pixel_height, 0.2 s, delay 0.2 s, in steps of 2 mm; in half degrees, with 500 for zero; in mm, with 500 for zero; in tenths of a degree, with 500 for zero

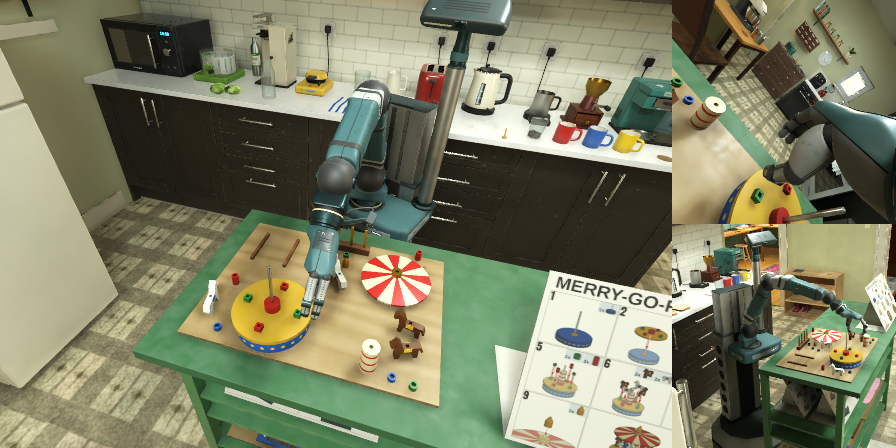R -13 507 432, -16 97 -21, -12 -23 -97, 49, tips 15 15 124, 21 79 126, 4 78 126. Base. Camera 1543, 3 60 80, 100 -5 0

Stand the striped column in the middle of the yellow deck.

R358317520518496486499t500500500i500500500m500500500 B500500500
